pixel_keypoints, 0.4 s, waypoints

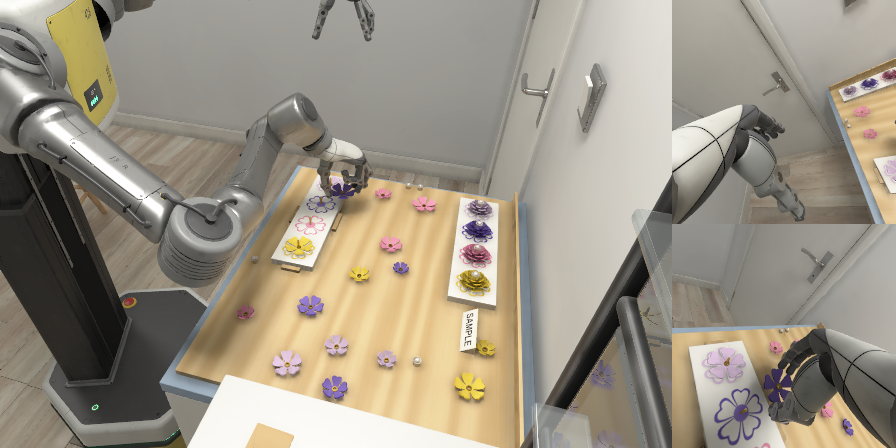R 17 -82 1075, 1 77 64, 93 -24 28, 51, tips 13 15 133, 25 82 135, 7 82 136, -10 43 69. L 14 -449 1118, -1 77 64, -100 4 -8, 104, tips 9 10 133, 25 -112 135, 6 -113 135, -11 -113 131. Base. Camera 702, 1 -77 -64

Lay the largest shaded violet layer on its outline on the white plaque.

R485376511472449511498440509t500503500i500499500m500498500r500500500 L506139500479217500531216500 B500500500
